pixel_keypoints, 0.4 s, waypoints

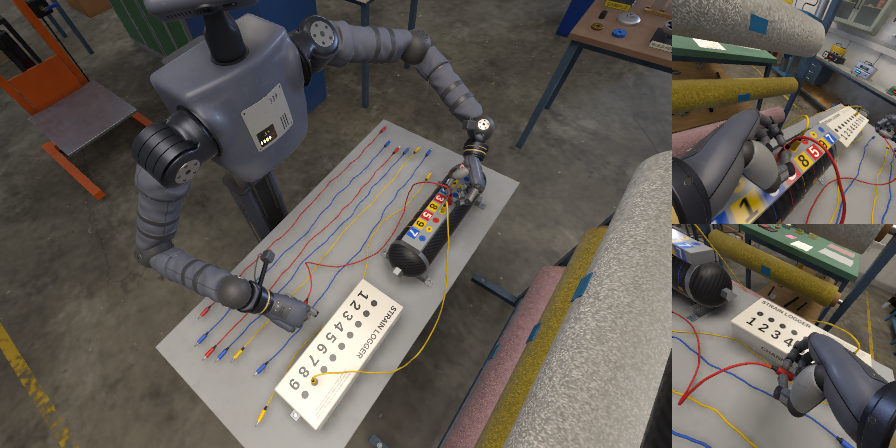R -83 221 895, 23 21 95, 86 41 -30, 0, tips 18 36 106, 19 56 108, 6 45 62, -10 43 56, -23 42 51. L 320 -68 950, -68 66 32, -48 -73 49, 1, tips 19 -35 107, 19 -57 108, 7 -45 62, -11 -43 56, -22 -42 51. Base. Camera 978, -8 -52 -85

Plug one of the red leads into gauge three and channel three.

R449608586456622568463630564t501506497i501492495m500500500r500500499l500500500 L645418503610460501612465505t501478485i504520485m500500500r500500500l500500500 B500500500
